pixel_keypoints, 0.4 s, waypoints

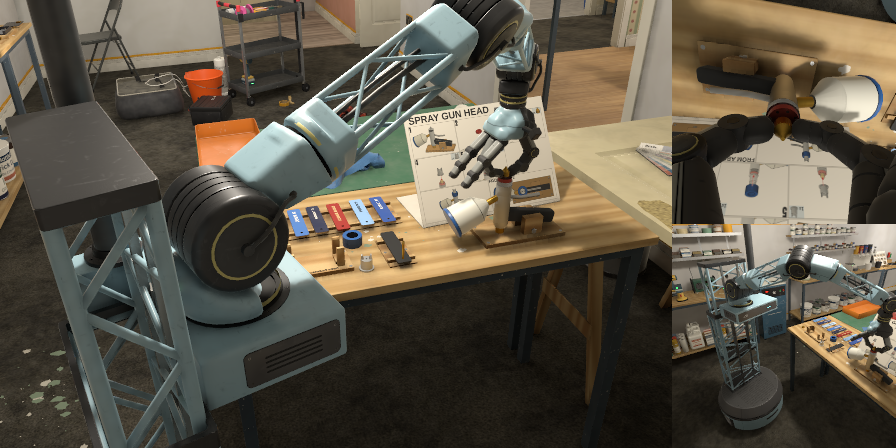R 414 -121 1506, 4 87 49, -95 19 -26, 15, tips 0 -21 158, 30 124 157, 0 17 160, -30 124 157. Base. Camera 1628, -4 -87 -49

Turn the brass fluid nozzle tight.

R672356501671425496663425505t500505497i500487511m500493496r500487510 B500500500
